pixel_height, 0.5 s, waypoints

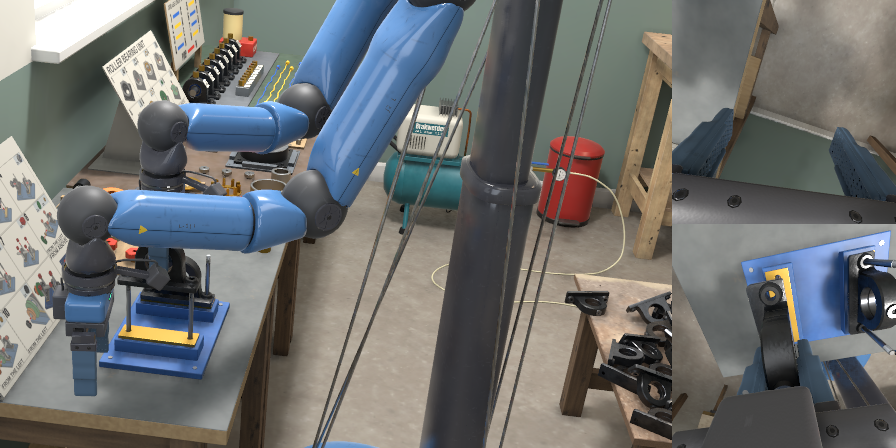R -217 657 1266, 0 100 0, 8 0 100, 27. L -269 702 1024, 0 100 0, 9 0 -100, 94. Base. Camera 832, 4 41 91, 100 -9 0

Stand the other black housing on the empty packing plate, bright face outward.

R160261170500500500473 L091363130 B500500500
